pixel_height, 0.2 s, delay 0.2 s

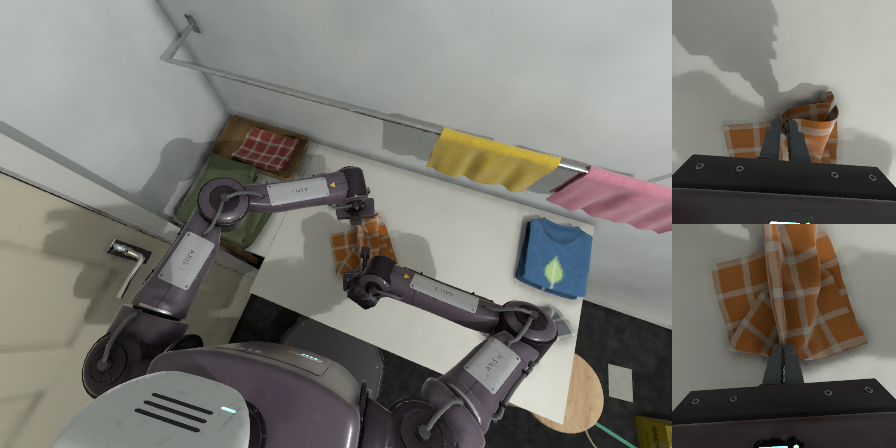R 0 936 152, -1 93 36, 100 0 1, 2. L -13 927 328, 4 100 2, 100 -4 1, 9. Base. Camera 988, -8 94 32, 100 9 0

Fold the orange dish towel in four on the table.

R362273053500500500514 L356218063500500500492 B500500500
